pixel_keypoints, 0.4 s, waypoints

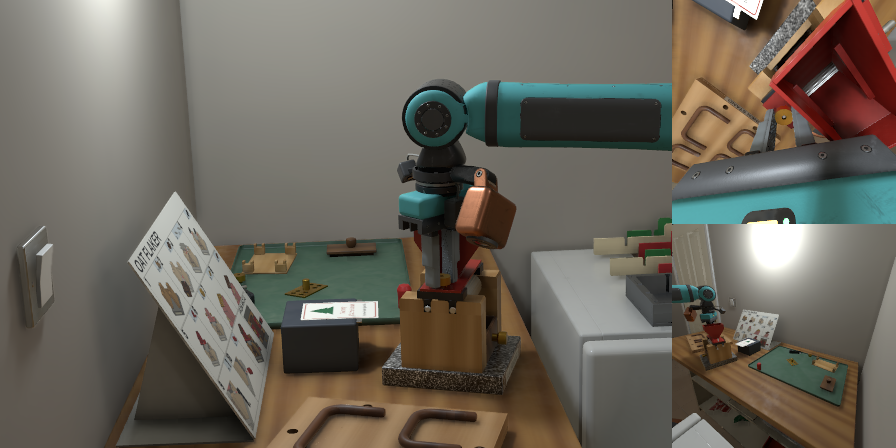R 144 70 1533, 5 97 25, 77 -20 61, 22. Base. Camera 616, -5 -97 -25

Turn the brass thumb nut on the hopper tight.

R601448500596579502611571498 B500500500
